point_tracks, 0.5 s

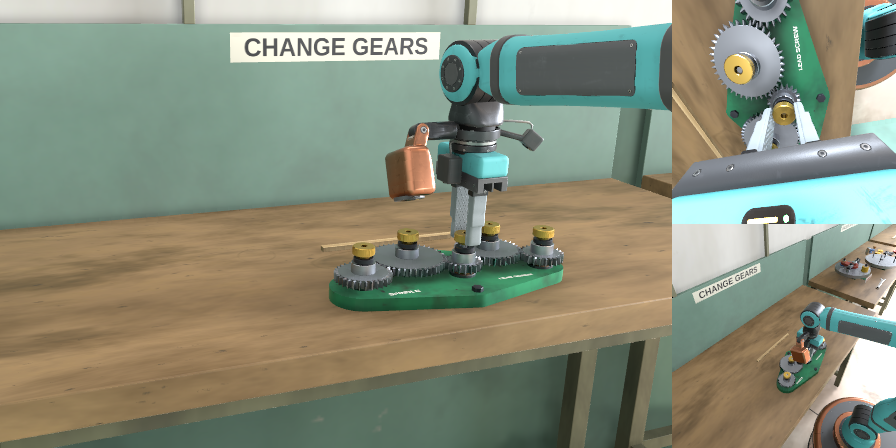R 183 12 1059, -2 95 31, 38 29 -88, 29. Base. Camera 408, 2 -95 -30
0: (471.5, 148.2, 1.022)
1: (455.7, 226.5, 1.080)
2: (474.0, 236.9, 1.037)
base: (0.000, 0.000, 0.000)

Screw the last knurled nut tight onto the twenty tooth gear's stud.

0: (470.8, 148.1, 1.022)
1: (469.2, 230.1, 1.065)
2: (459.9, 232.9, 1.052)
